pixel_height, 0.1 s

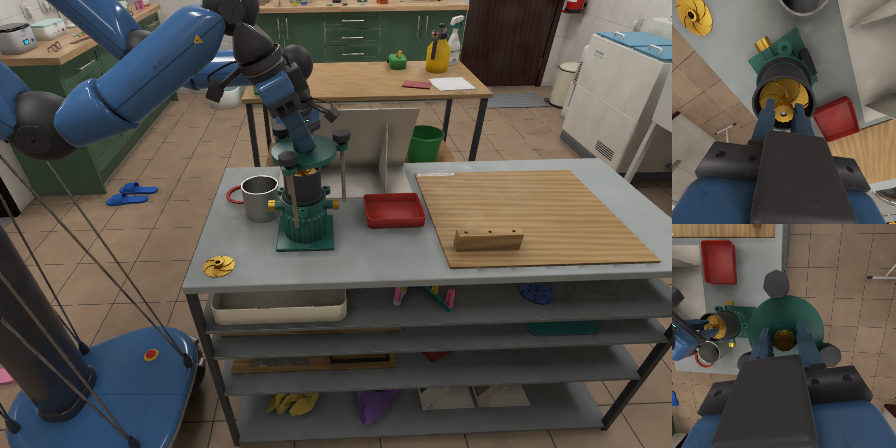R -58 295 646, 38 92 10, 24 1 -97, 36. L -88 460 877, 0 100 0, 62 0 78, 26. Base. Camera 682, -1 59 80, 100 1 0

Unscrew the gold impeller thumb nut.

R302136389500500500464 L300160222500468500474
